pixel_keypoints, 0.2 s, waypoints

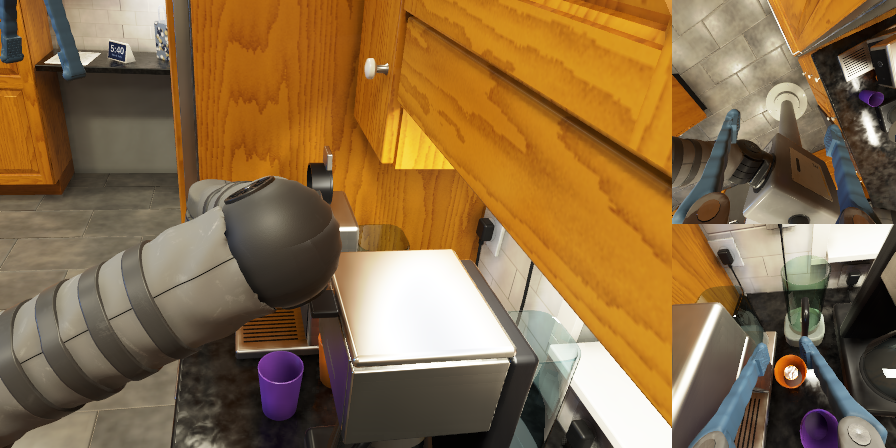R 12 100 880, 68 46 57, 33 49 -80, 46. L -444 -243 833, -8 87 49, 88 29 -38, 124. Camera 723, 8 -87 -50

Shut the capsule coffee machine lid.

R453478453508526440514539475 L192137500
